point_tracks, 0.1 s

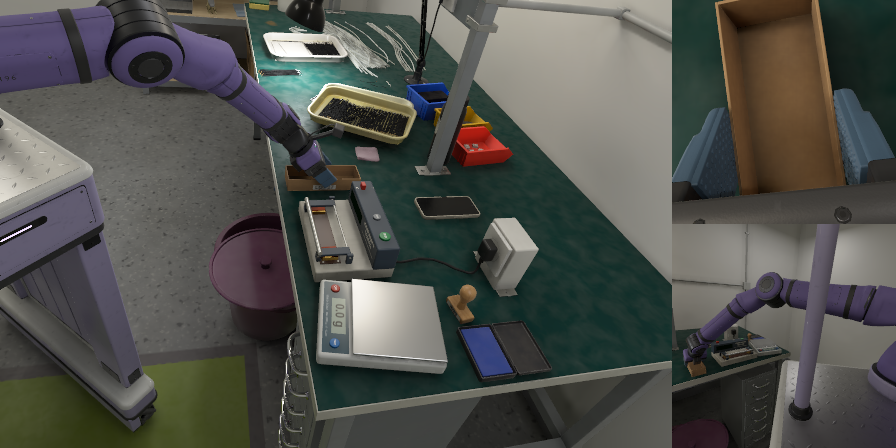R -27 -135 1160, 54 54 65, 19 67 -72, 63. Camera 1453, 13 -74 -66
0: (297.3, 141.2, 1.082)
1: (322.0, 162.3, 1.190)
2: (327.7, 180.9, 1.130)

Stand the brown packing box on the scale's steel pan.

0: (297.4, 137.6, 1.076)
1: (322.5, 159.3, 1.182)
2: (328.0, 177.4, 1.124)
